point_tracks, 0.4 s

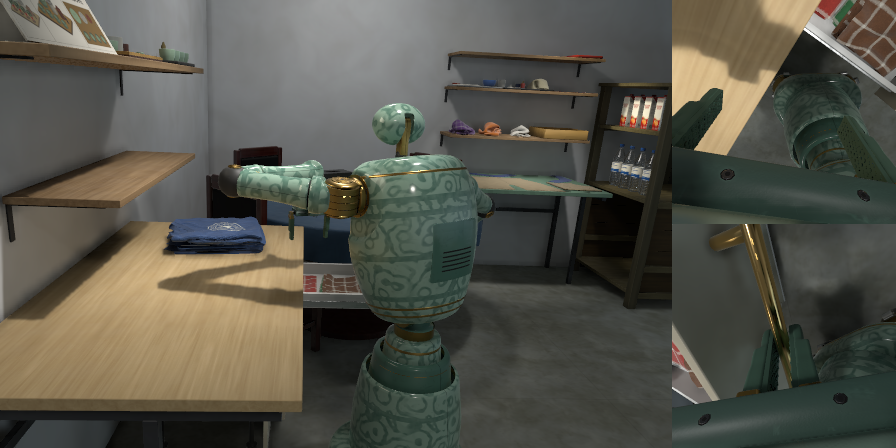R 209 254 2054, -59 79 18, 81 55 20, 12. L -92 37 1726, -6 96 27, 92 -5 38, 110. Base. Camera 1397, 5 -96 -26
0: (405.2, 262.9, 2.032)
1: (383.8, 284.0, 2.051)
2: (390.0, 288.2, 2.057)
10: (309.4, 199.4, 1.693)
11: (325.6, 232.9, 1.750)
12: (289.3, 235.1, 1.701)
base: (0.000, 0.000, 0.000)

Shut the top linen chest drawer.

0: (396.0, 263.6, 2.031)
1: (374.3, 284.2, 2.049)
2: (378.0, 287.1, 2.053)
10: (309.3, 199.4, 1.693)
11: (325.5, 232.9, 1.750)
12: (289.2, 235.1, 1.701)
